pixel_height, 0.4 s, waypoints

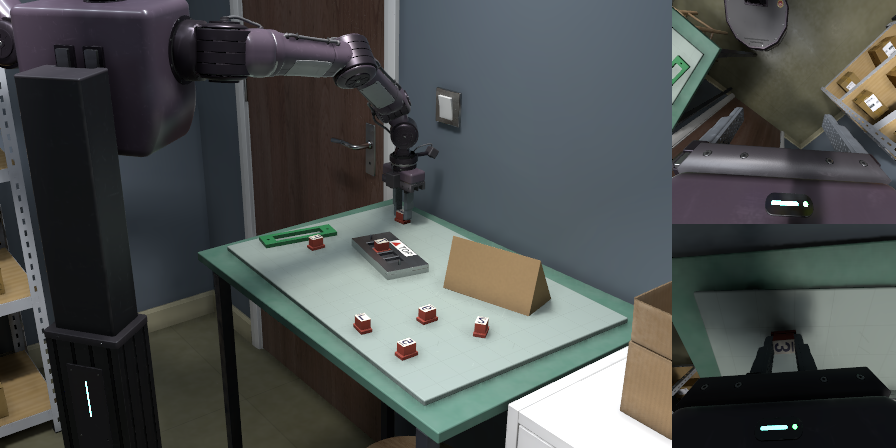R 154 761 1907, 0 100 0, 59 0 -81, 27. L -576 389 1929, 0 100 0, -95 0 31, 110. Base. Camera 797, -1 38 92, 100 2 0

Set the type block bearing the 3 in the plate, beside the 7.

R401206056500510501473 L095068407 B500500500
